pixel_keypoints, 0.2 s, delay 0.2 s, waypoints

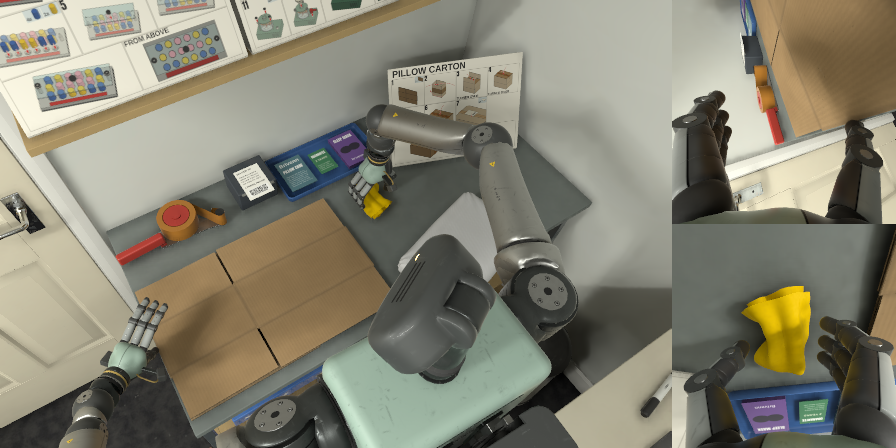R 106 -91 1521, -5 57 82, -86 40 -33, 80, tips 0 -50 145, 23 48 147, 0 48 147, -23 48 146. L -431 248 1244, 24 -53 82, -18 80 57, 126, tips 0 82 141, 23 -73 146, 0 -73 147, -23 -73 147. Camera 1258, 1 -56 -83

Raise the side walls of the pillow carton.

R541395468552427472520449469t500499500i500501500m500501500r500501500 L297709508328680504323621505t500480507m500501500r500500500
